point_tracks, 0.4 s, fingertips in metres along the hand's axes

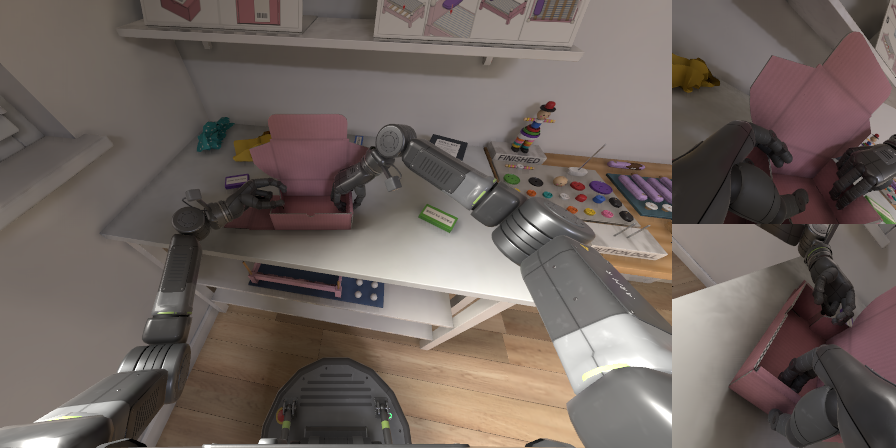R 36 -52 644, 5 56 82, -100 5 3, 14, tips 16 33 124, 23 62 125, 6 60 124, -10 42 55, -22 41 53. L -152 -74 619, 98 11 18, -1 87 -50, 35, tips 23 -24 124, 23 -74 125, 9 -76 125, -10 -41 65, -21 -39 59. Base. Head 0 46. Camera 514, 0 -61 -79
0: (347.6, 173.4, 0.545)
1: (353.7, 204.5, 0.643)
2: (341.9, 205.1, 0.644)
3 thumb: (0.016, 0.033, 0.124)
4 index: (0.023, 0.062, 0.125)
5 middle: (0.006, 0.060, 0.124)
6 ring: (-0.010, 0.042, 0.055)
7 little: (-0.022, 0.041, 0.053)
10: (233.2, 189.9, 0.598)
11: (278.1, 204.4, 0.606)
12: (280.8, 188.0, 0.633)
13 thumb: (0.023, -0.024, 0.124)
14 index: (0.023, -0.074, 0.125)
15 middle: (0.009, -0.076, 0.125)
16 ring: (-0.010, -0.041, 0.065)
17 little: (-0.021, -0.039, 0.059)
base: (0.000, 0.000, 0.000)
head: (-0.001, 0.798)

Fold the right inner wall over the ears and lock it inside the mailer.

0: (347.9, 173.4, 0.550)
1: (351.2, 204.7, 0.648)
2: (344.2, 205.0, 0.648)
3 thumb: (0.015, 0.035, 0.123)
4 index: (0.023, 0.061, 0.125)
6 ring: (-0.011, 0.041, 0.059)
10: (234.2, 190.4, 0.603)
11: (278.7, 205.2, 0.609)
12: (281.5, 188.0, 0.638)
13 thumb: (0.015, -0.020, 0.125)
15 middle: (0.006, -0.074, 0.125)
16 ring: (-0.010, -0.041, 0.064)
base: (0.000, 0.000, -0.001)
